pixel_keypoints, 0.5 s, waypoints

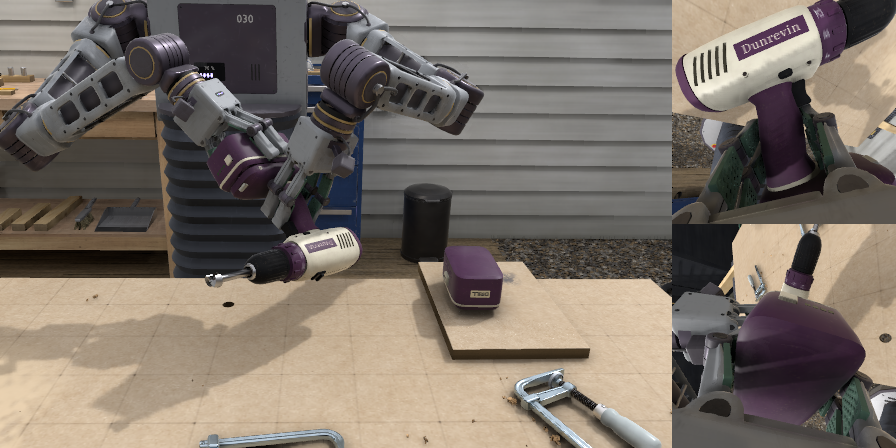R -120 -89 946, 68 73 -2, -59 57 58, 79. L -69 -21 939, -42 81 42, -67 4 -74, 49. Camera 1324, 2 -93 -36

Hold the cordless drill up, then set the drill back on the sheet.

R371332500445376492404452509 L486374501440476502468475496
